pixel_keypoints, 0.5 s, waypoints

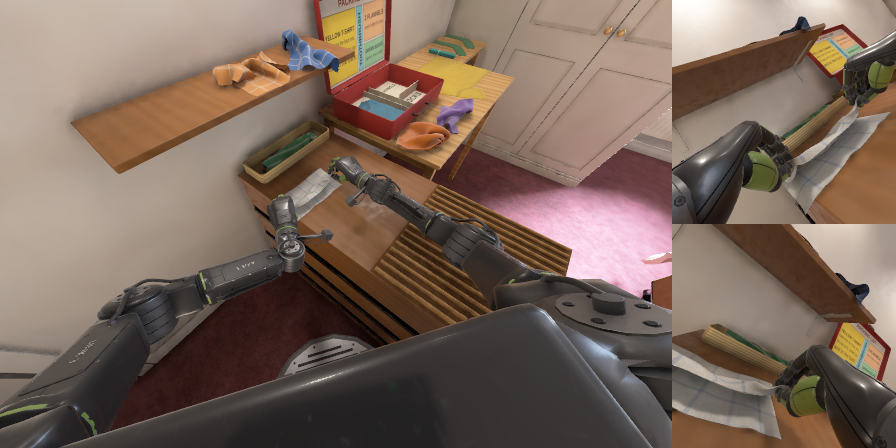R -14 -181 813, -51 0 86, -41 -88 -24, 0, tips 15 43 123, 20 55 126, 4 57 125, -13 51 122, -27 53 109. L -152 -55 728, -15 -15 98, 25 95 18, 0, tips 16 -44 123, 21 -56 125, 4 -56 125, -12 -51 122, -27 -53 109. Base. Head -15 55. Camera 1302, 0 -57 -82

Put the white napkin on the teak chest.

R518424516499437514497429514t502516493i500490496m500497498r500500500l500500500 L455490519457487516456478516t502487494i499510496m500504498r500499500l500500500 B500500500 E500500
